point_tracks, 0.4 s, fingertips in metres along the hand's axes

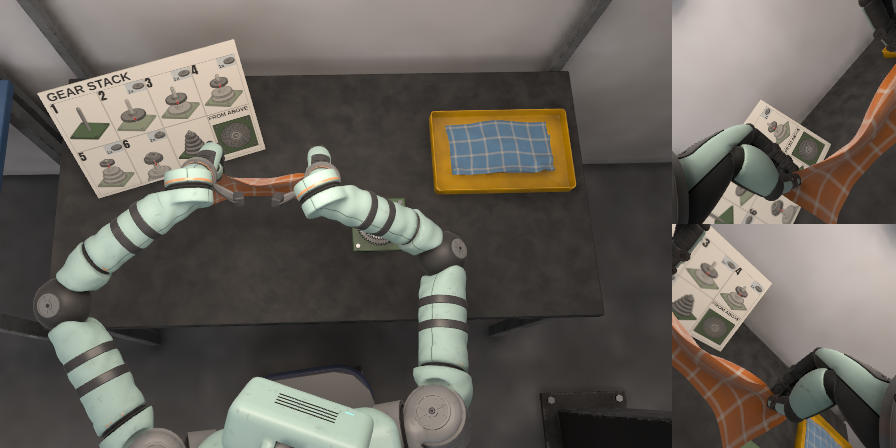R -37 -101 1192, -2 25 97, 3 -97 25, 0, tips 14 29 104, 17 42 105, 3 40 105. L -231 -108 1190, -2 25 97, -3 97 -25, 0, tips 12 -28 104, 18 -38 104, 4 -38 104. Base. Camera 1399, 2 -27 -96
0: (315.3, 150.2, 1.076)
1: (316.1, 176.9, 1.190)
2: (316.5, 167.3, 1.195)
3 thumb: (0.014, 0.029, 0.104)
4 index: (0.017, 0.042, 0.105)
5 middle: (0.003, 0.040, 0.105)
10: (206.7, 146.1, 1.074)
11: (217.9, 173.4, 1.188)
12: (218.7, 163.8, 1.193)
13 thumb: (0.012, -0.028, 0.104)
14 index: (0.018, -0.038, 0.104)
15 middle: (0.004, -0.038, 0.104)
base: (0.000, 0.000, 0.000)

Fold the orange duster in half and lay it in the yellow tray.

0: (316.4, 150.2, 1.076)
1: (317.0, 176.9, 1.190)
2: (317.4, 167.3, 1.195)
3 thumb: (0.015, 0.044, 0.098)
4 index: (0.016, 0.033, 0.101)
5 middle: (0.004, 0.036, 0.102)
10: (207.7, 146.1, 1.074)
11: (218.7, 173.3, 1.188)
12: (219.5, 163.8, 1.193)
13 thumb: (0.014, -0.042, 0.099)
14 index: (0.016, -0.029, 0.099)
15 middle: (0.004, -0.034, 0.102)
base: (0.014, -0.127, -0.038)
